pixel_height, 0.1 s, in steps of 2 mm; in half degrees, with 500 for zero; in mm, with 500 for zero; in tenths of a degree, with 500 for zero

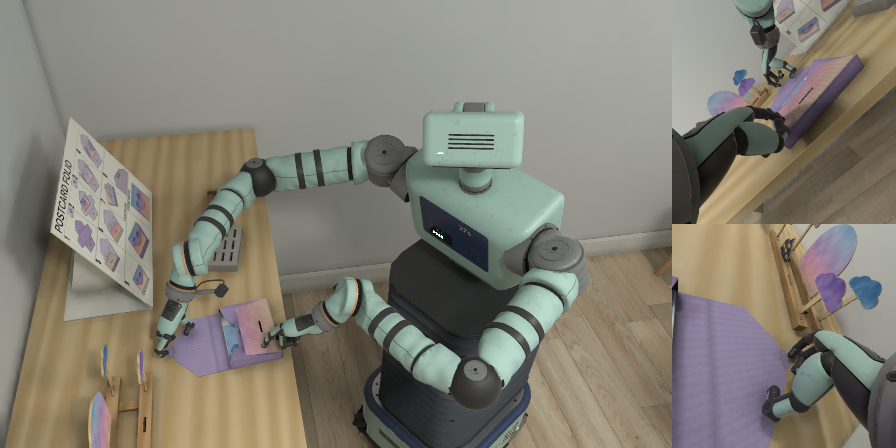R -313 1110 843, 3 100 4, -54 5 -84, 31, tips 13 11 91, 12 72 92, 5 37 62. L -70 1094 823, -19 98 -3, 96 19 18, 0, tips 27 -65 79, 24 -92 102, 4 -34 54. Base. Camera 1911, 2 67 75, 100 -3 0

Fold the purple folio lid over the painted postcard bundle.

R177344400500500500497t499500500i501493499m500500500 L289349406500500498500t501499499i500502501m500501500 B500500500
